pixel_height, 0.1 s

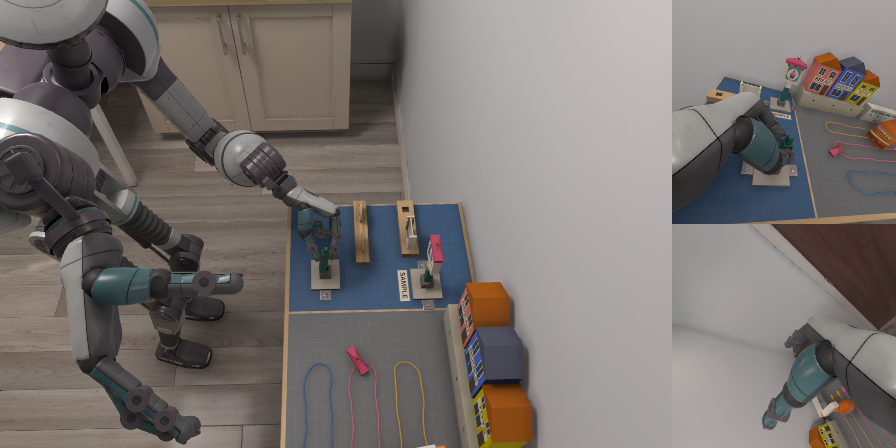R -131 505 181, 95 15 -26, -30 41 -86, 119, tips 21 -14 152, 30 130 154, 6 130 155. L -33 1113 645, 10 66 -75, -98 -8 -20, 1, tips 24 -44 152, 26 -74 155, 9 -56 79. Base. Camera 1220, 0 84 55, 100 0 0

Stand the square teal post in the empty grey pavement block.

R202352715t500500500i500500500 L323253101500499501499t506468486i504533485m500500500 B500500500
